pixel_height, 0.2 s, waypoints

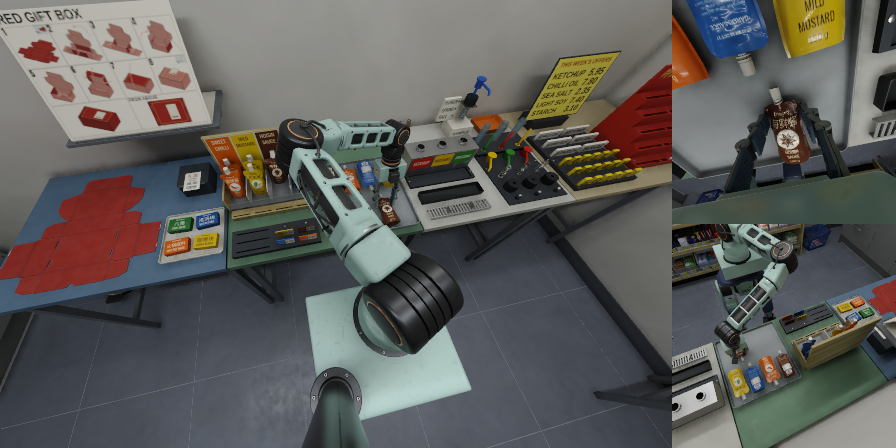R 193 727 524, 5 98 -20, 97 0 23, 55. Base. Camera 758, 0 87 50, 100 0 0

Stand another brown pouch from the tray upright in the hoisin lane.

R384200031500500500507 B500500500
